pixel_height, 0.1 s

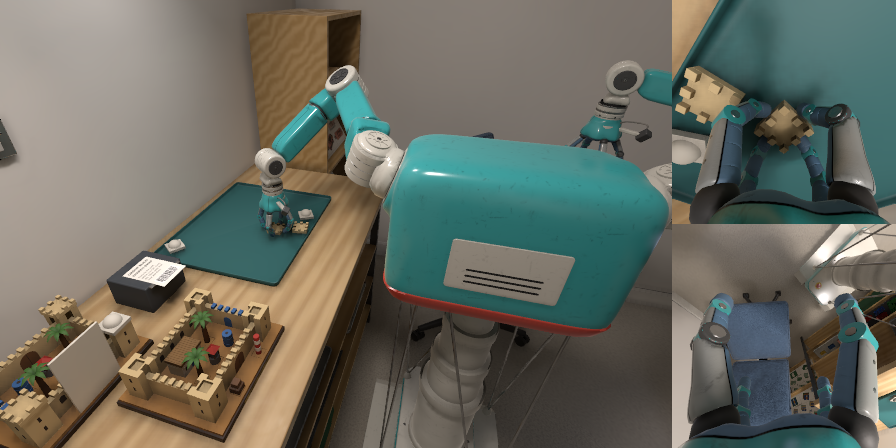R 653 371 863, 0 100 0, -96 0 27, 126, tips 0 -73 123, 72 0 123, 0 72 123, -72 0 123. L -176 613 920, 0 100 0, -25 0 -97, 41, tips 0 28 123, 28 0 124, 0 -27 124, -28 0 123. Base. Camera 632, 1 54 84, 100 -1 0

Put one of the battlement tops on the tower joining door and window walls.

R586165260 L275227018500500500484t500493497i487500495m500513495r513500495 B500500500
